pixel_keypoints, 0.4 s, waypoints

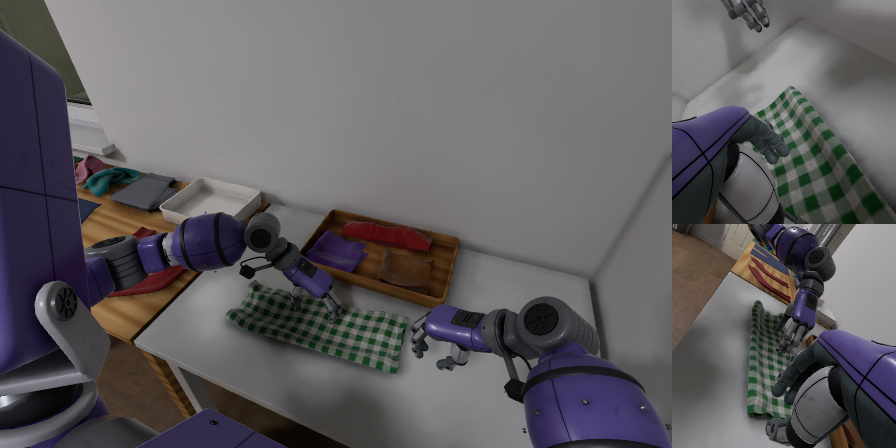R 166 227 603, -10 71 69, -75 -51 42, 22, tips 15 28 124, 24 65 125, 6 66 125, -10 40 66. L -47 198 794, 4 80 60, -94 -17 29, 70, tips 15 -4 125, 24 -89 125, 7 -89 125, -10 -40 66. Base. Camera 1468, -3 -79 -61

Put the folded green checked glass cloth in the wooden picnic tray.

R618644493603709496585688492t500500500i500501500m500500500r500500500 L475580512463628510496642513t500500500i500500500m500500500r500500500 B500500500
